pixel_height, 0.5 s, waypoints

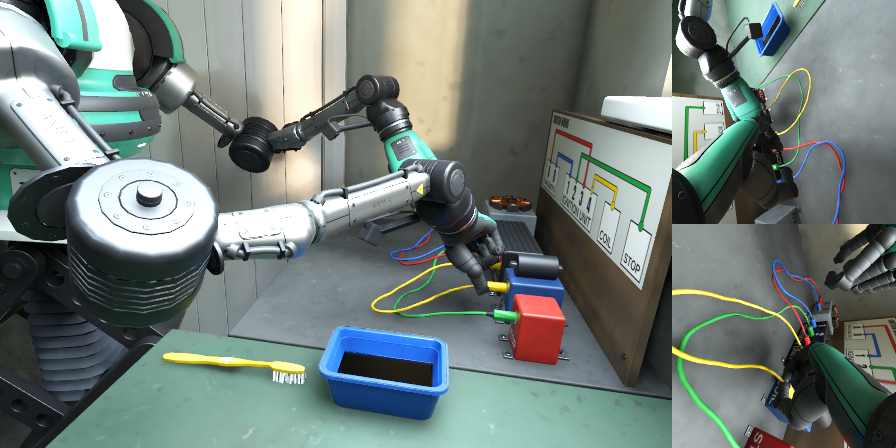R 224 293 576, 52 84 -18, 21 8 97, 0, tips 19 39 105, 20 52 107, 6 45 63, -10 42 56, -22 42 51. L 149 221 745, 39 88 28, -14 -25 96, 15, tips 17 -26 106, 17 -68 108, 6 -43 74, -10 -40 66, -21 -40 60. Base. Camera 329, 0 32 95, 100 -1 0

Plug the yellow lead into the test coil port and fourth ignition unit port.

R489291036499501499515t497484502i497521501m500500508r500499507l501498507 L415208108492491496513t498509501i499492500m500500500r500500500l500500500 B500500500
